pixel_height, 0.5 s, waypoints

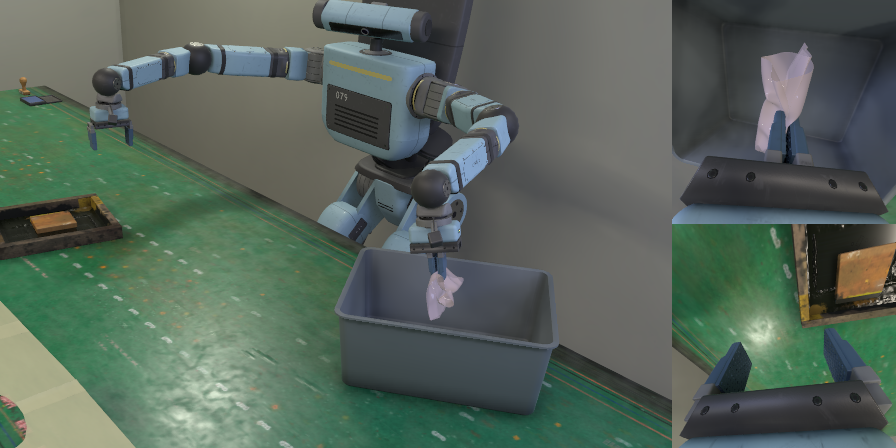R -607 682 2057, 0 100 0, -85 0 -52, 90. L 237 690 1341, 16 96 -23, -94 22 26, 3. Camera 896, 2 40 92, 100 -5 0

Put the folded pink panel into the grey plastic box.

R110141214 L453323110496494498497
